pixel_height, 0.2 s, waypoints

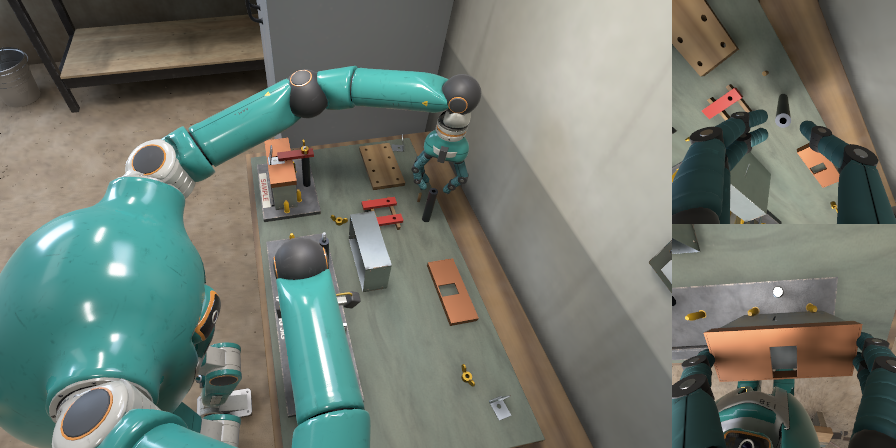R -36 724 313, 2 100 0, 19 0 -98, 126, tips 0 -82 141, 12 81 142, -12 81 142. L 234 716 673, 0 100 -2, 92 -1 -40, 35, tips 0 26 146, 12 -26 146, -12 -25 147. Base. Camera 854, 1 79 61, 100 -1 0

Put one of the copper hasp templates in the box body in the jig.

R310336126500500500500t500527508i500478508m500479507 L435183139500500500501t500500500i500500500m500500500 B500500500
